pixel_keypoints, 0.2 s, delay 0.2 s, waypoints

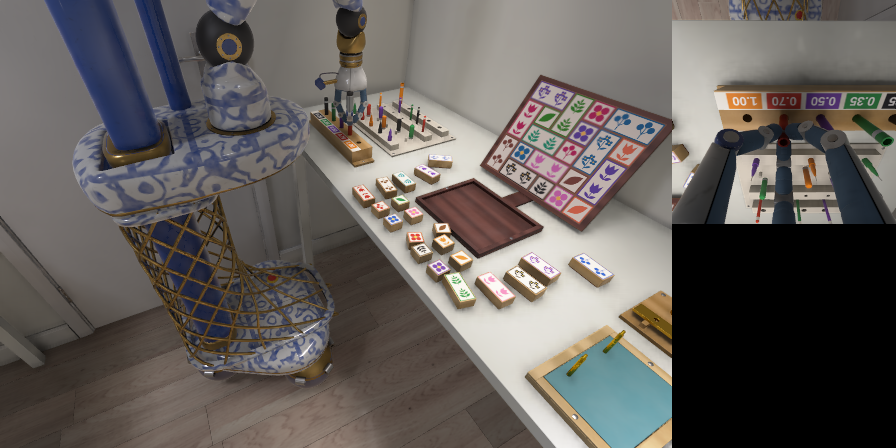R 41 -300 991, 2 75 66, 7 -66 75, 6, tips 0 -11 144, 9 5 145, -10 5 145. Base. Camera 1312, -2 -76 -65

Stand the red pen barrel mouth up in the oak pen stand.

R514279501513348498513340504t500498500i502501500m498501500 B500500500
